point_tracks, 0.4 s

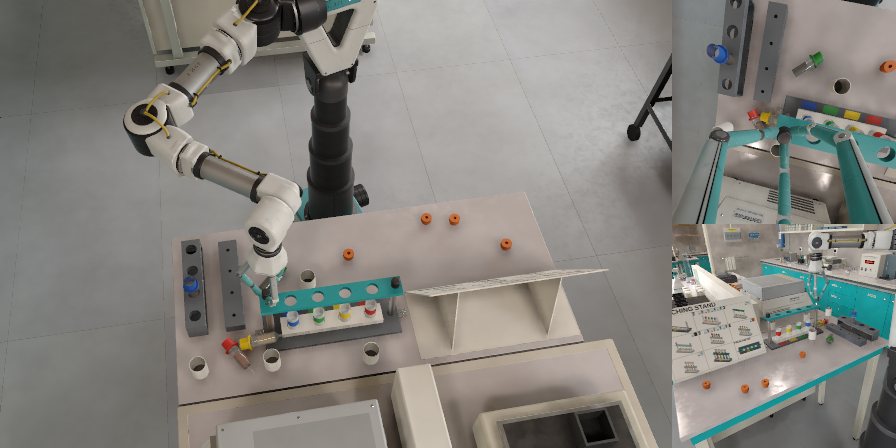R -162 163 1600, -9 57 82, 99 17 0, 15, tips 0 -15 198, 13 7 199, -10 7 199. Base. Camera 1624, 1 -56 -83
0: (266.0, 266.4, 1.502)
1: (258.0, 291.7, 1.600)
2: (272.8, 294.3, 1.600)
3: (0.000, -0.015, 0.198)
4: (0.013, 0.007, 0.199)
5: (-0.010, 0.007, 0.199)
base: (0.000, 0.000, 0.000)

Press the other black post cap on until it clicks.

0: (266.5, 269.3, 1.504)
1: (261.3, 295.3, 1.602)
2: (269.9, 296.9, 1.602)
3: (0.000, 0.003, 0.192)
4: (-0.011, -0.007, 0.188)
5: (0.014, -0.006, 0.188)
